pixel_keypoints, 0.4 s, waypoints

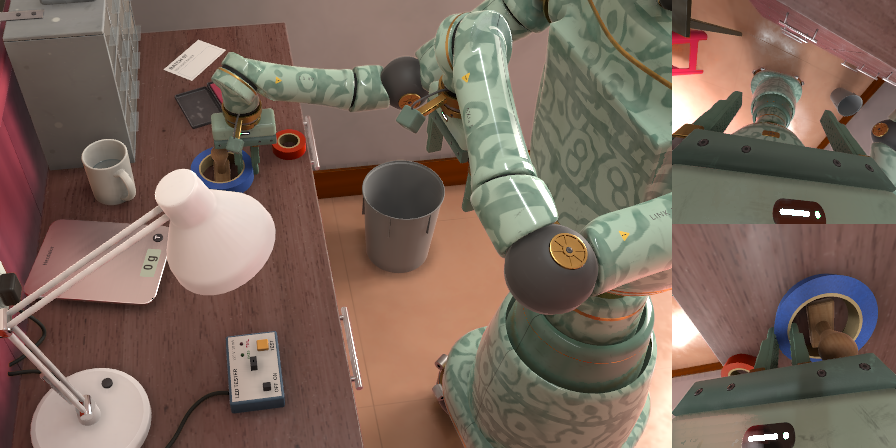R -166 -107 1486, -1 66 75, -99 11 -11, 16. L 159 -71 1085, -1 66 75, -32 -71 63, 110. Camera 1061, 1 -66 -75

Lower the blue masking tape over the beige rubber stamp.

R407341500425412500398415499 L626319499
